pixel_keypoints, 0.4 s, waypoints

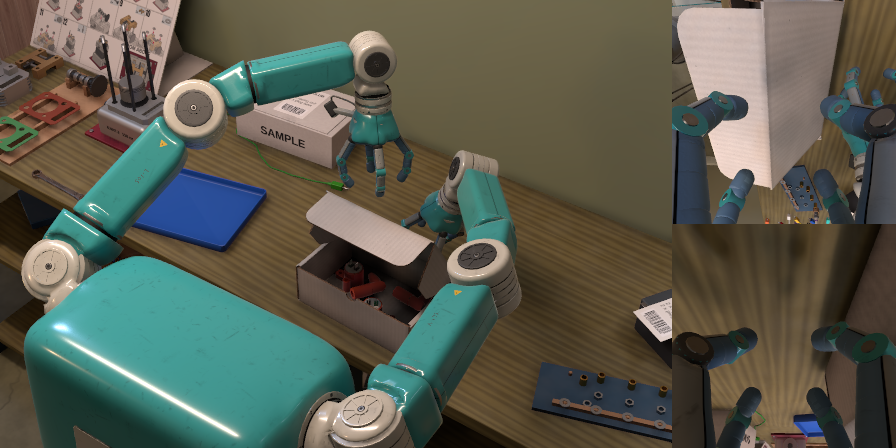R 165 26 1866, -31 52 79, -95 -11 -30, 56, tips 0 -34 123, 35 0 123, 0 35 123, -35 0 123. L 66 -77 1684, 4 87 50, -13 -49 86, 72, tips 0 43 123, 42 0 123, 0 -43 123, -43 0 123. Base. Camera 1296, -1 -76 -64

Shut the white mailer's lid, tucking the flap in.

R613468500607523500567516500t500500500i501500500m500500500r500500500 L543387499536459502545504501t500500500i500500500m500500500r501500500 B500500500
